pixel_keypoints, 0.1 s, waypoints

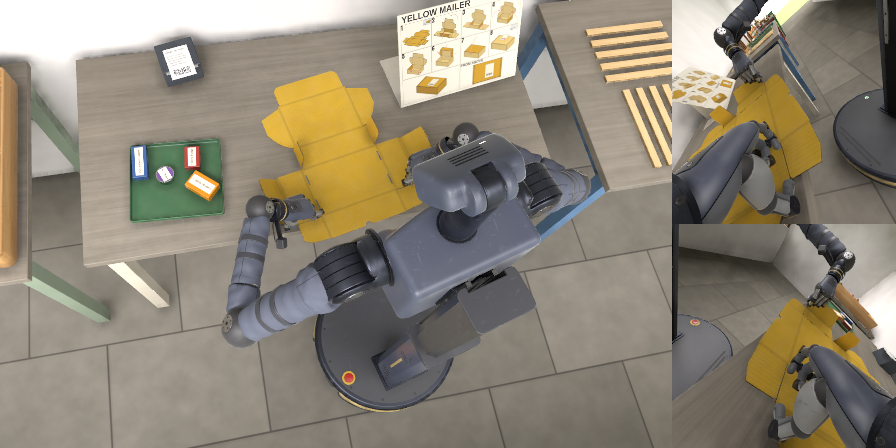R 247 -128 1682, -13 37 92, -91 32 -25, 29, tips 16 16 107, 16 77 108, 6 43 74, -10 40 66, -21 39 60. L -94 -2 1611, 0 32 95, -92 37 -12, 30, tips 16 -16 107, 16 -78 108, 6 -44 74, -10 -40 66, -21 -39 59. Base. Camera 1534, 6 -35 -94

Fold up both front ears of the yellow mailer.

R591419506586442505574449506t500500500i500500500m500499499r500500500l500500500 L466484507459510506478500507t500500500i500500500m500501499r500500500l500500500 B500500500
